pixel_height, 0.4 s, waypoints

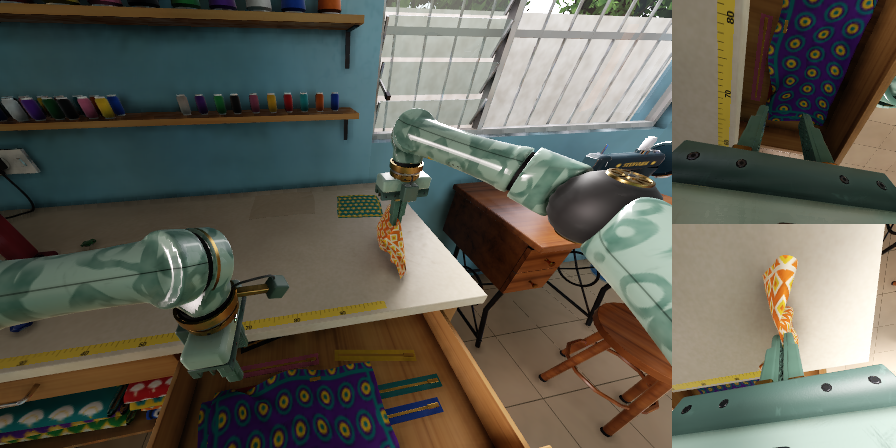R 151 317 471, 0 100 2, 98 0 19, 2. L -158 382 172, 1 100 0, 17 0 -98, 40. Base. Head -10 35. Camera 587, 0 57 82, 100 0 0

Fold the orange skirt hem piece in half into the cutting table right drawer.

R397215288499500500501 L237356205500500500500 E499500
